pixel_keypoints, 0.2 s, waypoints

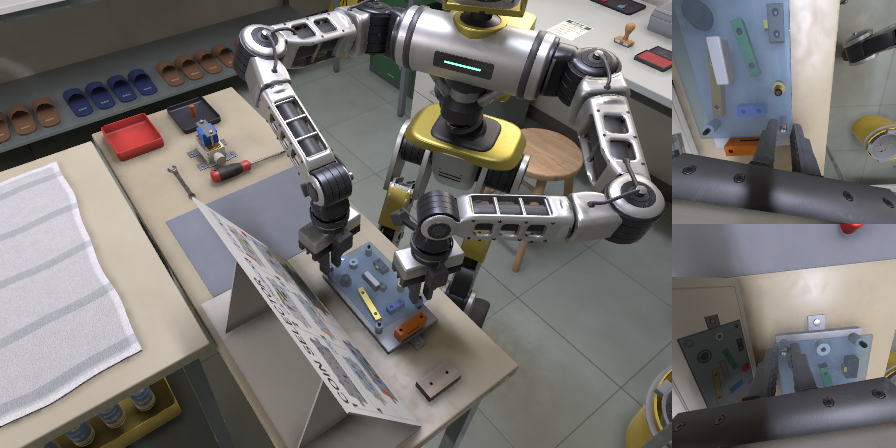R -11 78 969, 0 68 73, 74 -49 46, 18. L 157 130 920, 0 69 73, 94 -24 23, 18. Base. Camera 803, 0 -69 -73

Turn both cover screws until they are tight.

R493483483486557484500540485 L594529482593589484575597483 B500500500
